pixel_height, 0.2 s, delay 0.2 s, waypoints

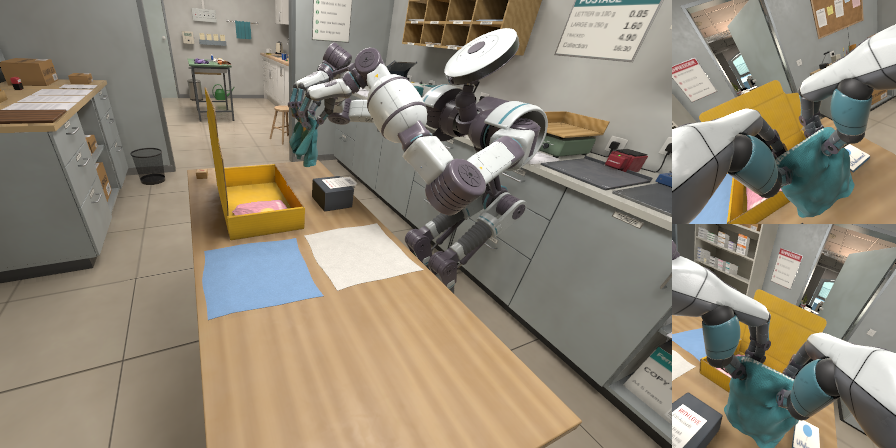R -90 261 1154, -7 96 -29, -83 -21 -51, 2, tips 21 50 151, 27 73 154, 6 72 153. L -59 263 1075, -25 96 14, 94 21 26, 4, tips 23 -49 151, 29 -73 154, 6 -72 153. Base. Camera 525, 4 52 86, 100 -7 0

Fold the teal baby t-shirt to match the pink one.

R305116265500500500498t505531486i501476490m500491496 L312123262500500500496t500484494i500514495m500505498 B501542500
